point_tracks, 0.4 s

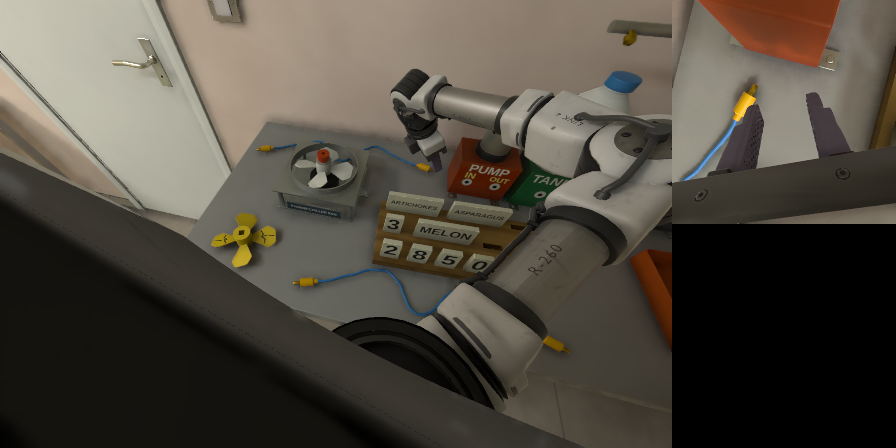R 256 -166 695, 48 42 78, 23 79 -57, 40. Base. Camera 557, 0 -58 -81
0: (422.3, 128.2, 0.602)
1: (427.4, 152.5, 0.712)
2: (437.4, 167.5, 0.678)
base: (0.000, 0.000, 0.000)

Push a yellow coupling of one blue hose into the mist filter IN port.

0: (413.9, 119.1, 0.636)
1: (428.7, 146.1, 0.731)
2: (431.9, 160.6, 0.696)
